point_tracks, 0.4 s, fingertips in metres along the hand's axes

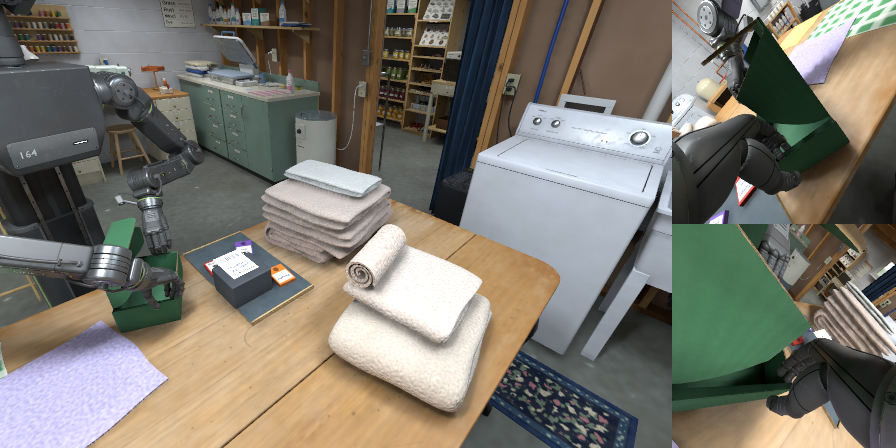R -421 182 797, -3 86 51, 30 -48 82, 27, tips 12 20 105, 18 59 106, 3 58 105, -11 60 103, -23 62 91. L -531 72 968, -3 86 50, -44 -46 77, 26, tips 13 -20 105, 18 -60 105, 3 -57 104, -10 -59 102, -23 -61 92. Base. Camera 654, 3 -86 -51
0: (148.8, 258.2, 0.735)
1: (154.3, 304.5, 0.778)
2: (168.4, 291.6, 0.816)
3 thumb: (0.012, 0.020, 0.105)
4 index: (0.018, 0.059, 0.106)
5 middle: (0.003, 0.058, 0.105)
6 ring: (-0.011, 0.060, 0.103)
7 little: (-0.023, 0.062, 0.091)
10: (144.3, 211.5, 0.907)
11: (155.0, 243.4, 0.985)
12: (155.3, 251.5, 0.950)
13 thumb: (0.013, -0.020, 0.105)
14 index: (0.018, -0.060, 0.105)
15 middle: (0.003, -0.057, 0.104)
16 ring: (-0.010, -0.059, 0.102)
17 little: (-0.023, -0.061, 0.092)
base: (0.000, 0.000, 0.000)

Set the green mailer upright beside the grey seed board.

0: (148.8, 253.1, 0.730)
1: (154.3, 300.1, 0.772)
2: (168.5, 287.1, 0.811)
3 thumb: (0.013, 0.020, 0.105)
4 index: (0.018, 0.058, 0.106)
5 middle: (0.003, 0.059, 0.106)
6 ring: (-0.011, 0.059, 0.102)
7 little: (-0.023, 0.061, 0.092)
10: (141.9, 209.0, 0.899)
11: (152.6, 240.9, 0.979)
12: (153.0, 249.4, 0.943)
13 thumb: (0.013, -0.019, 0.104)
14 index: (0.018, -0.057, 0.105)
15 middle: (0.003, -0.064, 0.106)
17 little: (-0.024, -0.060, 0.092)
